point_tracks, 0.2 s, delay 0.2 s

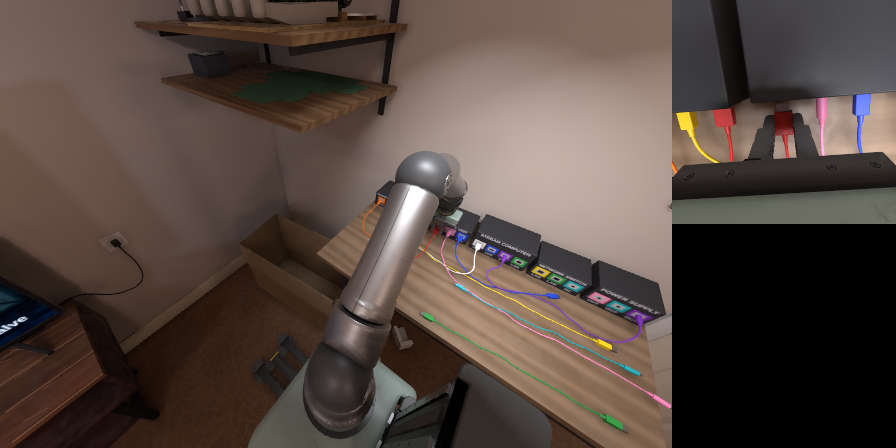R 403 22 893, 12 60 79, 78 44 -45, 20. Base. Camera 684, 0 -72 -70
0: (444.1, 208.8, 0.799)
1: (431.2, 226.2, 0.902)
2: (441.1, 230.7, 0.884)
base: (0.000, 0.000, 0.000)

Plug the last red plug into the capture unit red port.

0: (444.8, 207.5, 0.803)
1: (434.3, 226.1, 0.902)
2: (439.2, 228.3, 0.893)
